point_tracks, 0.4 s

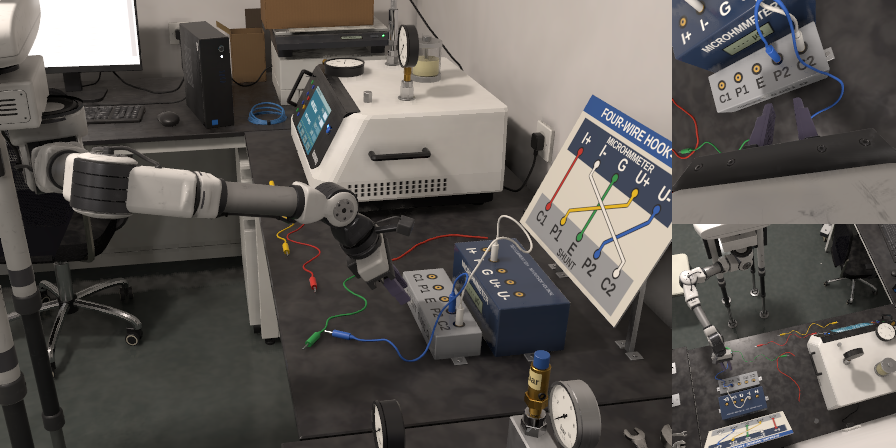R 116 118 1393, 53 67 52, 6 58 -81, 27. Camera 804, -1 -91 -42
0: (365.3, 245.3, 1.331)
1: (398.3, 280.8, 1.412)
2: (401.8, 298.0, 1.374)

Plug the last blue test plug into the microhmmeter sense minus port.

0: (375.9, 243.2, 1.323)
1: (386.2, 285.9, 1.413)
2: (384.1, 304.2, 1.376)
